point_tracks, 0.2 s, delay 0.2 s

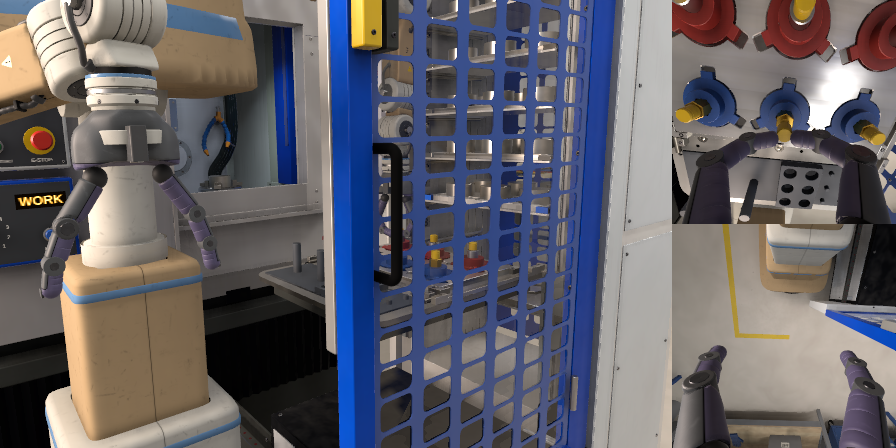R -190 42 485, 2 98 17, 81 -12 58, 126, tips 0 -74 146, 0 74 147. L 133 32 1122, 2 99 17, 72 10 -68, 11, tips 0 15 130, 0 -13 131. Base. Camera 304, -2 -98 -17
0: (126.0, 140.1, 0.464)
1: (51.2, 280.9, 0.443)
2: (209.8, 255.1, 0.527)
3: (0.000, -0.074, 0.146)
4: (0.000, 0.074, 0.147)
10: (394.7, 183.2, 1.102)
11: (400.5, 238.1, 1.112)
12: (389.2, 236.4, 1.133)
13: (0.000, 0.015, 0.130)
14: (0.000, -0.013, 0.131)
base: (0.000, 0.000, 0.000)

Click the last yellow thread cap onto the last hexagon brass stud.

0: (125.8, 140.2, 0.464)
1: (51.1, 281.0, 0.443)
2: (209.7, 255.1, 0.527)
10: (395.1, 190.5, 1.105)
11: (398.8, 244.8, 1.118)
12: (391.6, 243.7, 1.132)
13: (0.000, 0.011, 0.128)
14: (0.000, -0.008, 0.127)
